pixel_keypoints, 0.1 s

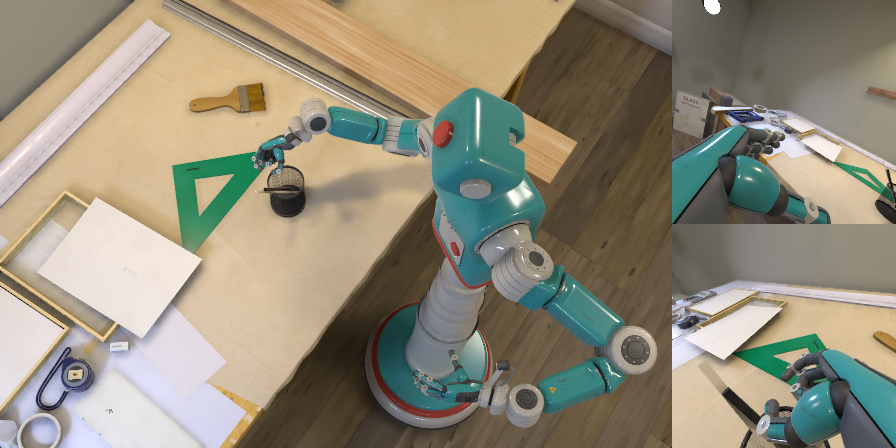R -150 -109 1588, -22 96 16, -90 -27 34, 12, tips 10 15 72, 11 45 73, 4 28 49, -7 27 43, -14 25 39. L 173 245 1290, -54 -61 57, 84 -42 34, 63, tips 10 8 81, 14 -69 82, 3 -70 83, -8 -70 80, -19 -69 68. Camera 1510, 0 -44 -90

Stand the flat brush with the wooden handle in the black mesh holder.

R443309497436393501421385504t500500500i500500500m500500499r500500500l500500500 L642786500
